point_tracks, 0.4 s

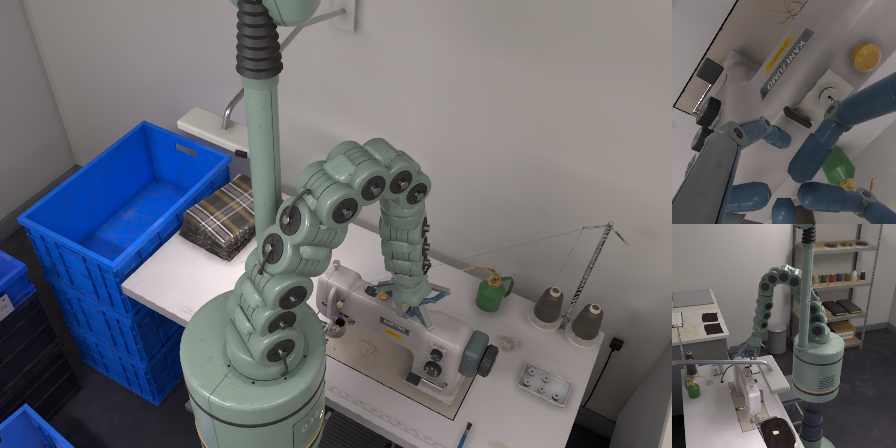R 192 216 1606, 16 50 85, 71 -66 25, 9, tips 0 0 192, 15 -5 133, 9 13 133, -9 13 133, -15 -5 133. Camera 2318, 3 -70 -71
0: (409.9, 290.5, 1.504)
1: (408.9, 314.5, 1.602)
2: (416.9, 306.5, 1.610)
3: (0.000, 0.000, 0.192)
4: (0.015, -0.005, 0.133)
5: (0.009, 0.013, 0.133)
6: (-0.009, 0.013, 0.133)
7: (-0.015, -0.005, 0.133)

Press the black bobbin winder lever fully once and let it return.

0: (407.0, 295.4, 1.516)
1: (406.3, 318.8, 1.615)
2: (414.2, 310.8, 1.622)
4: (0.014, -0.005, 0.134)
7: (-0.014, -0.005, 0.134)
